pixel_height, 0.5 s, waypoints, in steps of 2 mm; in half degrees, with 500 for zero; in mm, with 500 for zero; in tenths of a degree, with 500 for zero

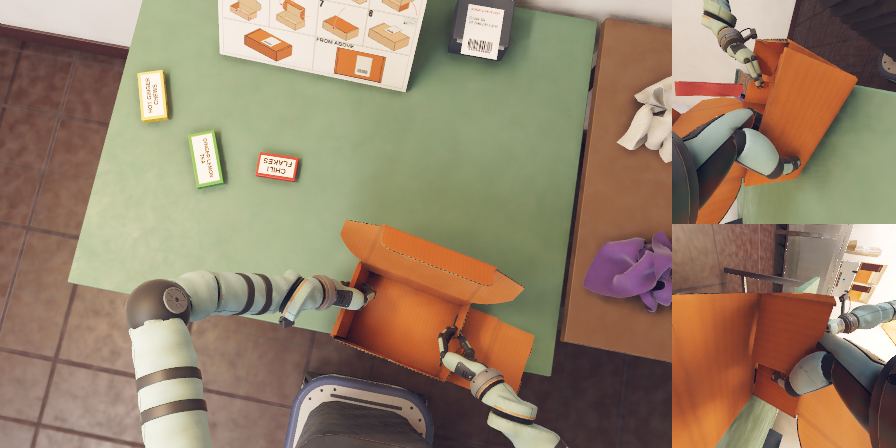R 239 1340 23, 14 61 78, -99 1 17, 0, tips 15 37 102, 14 46 104, 4 46 103. L 33 1340 115, 15 90 41, -94 1 34, 20, tips 13 -25 104, 17 -58 105, 3 -57 105. Base. Camera 2160, 0 98 18, 100 0 0

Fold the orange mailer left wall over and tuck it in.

R456333409501500500500t502523487i503483492m500495497 L352286401500500500484t503480492i500518494m501507497 B500500500
